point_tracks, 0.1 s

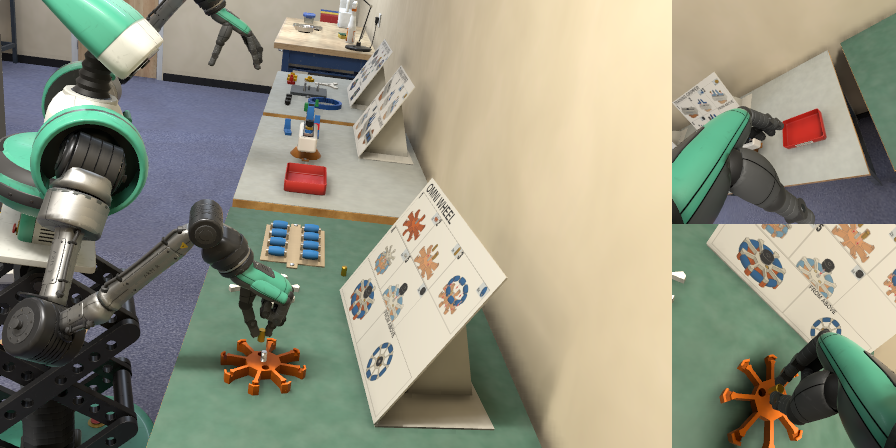R -118 172 1114, -12 92 38, 95 0 30, 1, tips 15 34 124, 16 55 126, 6 45 62, -10 42 56, -22 42 51. L -258 -411 1739, -13 92 38, -94 1 -35, 96, tips 15 12 123, 21 -106 124, 4 -106 125, -13 -107 122, -28 -104 102. Base. Camera 663, 13 -92 -38
0: (268.9, 262.4, 1.069)
1: (256.3, 328.4, 1.111)
2: (269.1, 327.8, 1.118)
3: (0.015, 0.034, 0.124)
4: (0.016, 0.055, 0.126)
5: (0.006, 0.045, 0.062)
6: (-0.010, 0.042, 0.056)
7: (-0.022, 0.042, 0.051)
10: (237.6, 13.6, 1.693)
11: (211.4, 60.4, 1.718)
12: (256.3, 63.7, 1.759)
13: (0.015, 0.012, 0.123)
14: (0.021, -0.106, 0.124)
15: (0.004, -0.106, 0.125)
16: (-0.013, -0.107, 0.122)
17: (-0.028, -0.104, 0.102)
base: (0.000, 0.000, 0.000)

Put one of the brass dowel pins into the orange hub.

0: (267.2, 267.6, 1.075)
1: (256.3, 333.1, 1.118)
2: (268.3, 332.4, 1.124)
3: (0.016, 0.047, 0.120)
4: (0.019, 0.039, 0.120)
6: (-0.010, 0.042, 0.057)
10: (237.7, 13.6, 1.693)
11: (211.4, 60.5, 1.718)
12: (256.3, 63.7, 1.759)
